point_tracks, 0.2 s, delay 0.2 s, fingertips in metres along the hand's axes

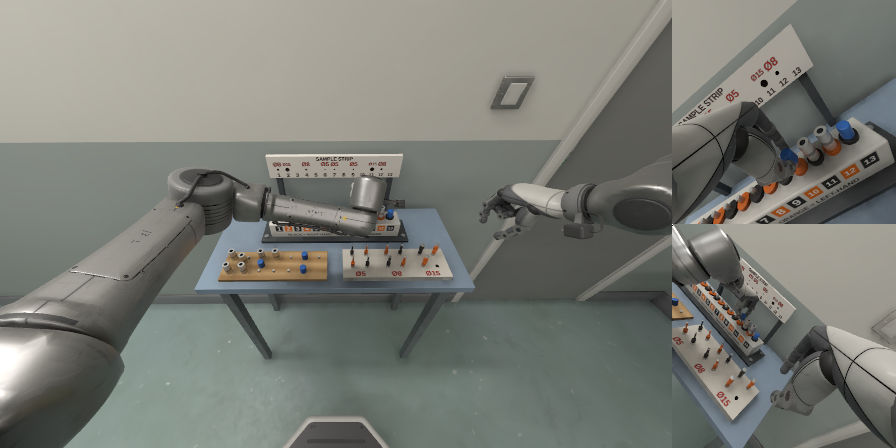R 357 5 519, -7 57 82, -34 -78 52, 17, tips 15 28 134, 17 73 135, 7 47 80, -11 44 72. L 91 -53 759, 0 54 84, 0 84 -54, 5, tips 16 -36 134, 17 -67 135, 7 -48 68, -11 -46 61. Base. Head 0 43. Camera 594, 0 -72 -69
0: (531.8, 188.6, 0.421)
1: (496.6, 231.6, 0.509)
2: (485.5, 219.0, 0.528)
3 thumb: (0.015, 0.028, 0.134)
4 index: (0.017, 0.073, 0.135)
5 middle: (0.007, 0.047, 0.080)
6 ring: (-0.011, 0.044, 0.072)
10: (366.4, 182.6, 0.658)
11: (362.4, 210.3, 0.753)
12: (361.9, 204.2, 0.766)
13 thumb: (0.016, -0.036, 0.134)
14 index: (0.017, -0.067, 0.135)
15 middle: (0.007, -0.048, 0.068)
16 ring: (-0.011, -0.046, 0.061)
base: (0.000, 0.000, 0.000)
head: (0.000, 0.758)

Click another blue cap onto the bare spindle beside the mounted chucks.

0: (531.6, 188.6, 0.421)
1: (496.6, 231.7, 0.509)
2: (485.4, 219.0, 0.529)
4 index: (0.016, 0.074, 0.135)
5 middle: (0.006, 0.047, 0.080)
10: (365.8, 184.8, 0.663)
11: (361.9, 211.3, 0.759)
12: (361.5, 206.5, 0.770)
13 thumb: (0.017, -0.047, 0.131)
14 index: (0.018, -0.057, 0.133)
16 ring: (-0.011, -0.045, 0.061)
head: (-0.001, 0.756)
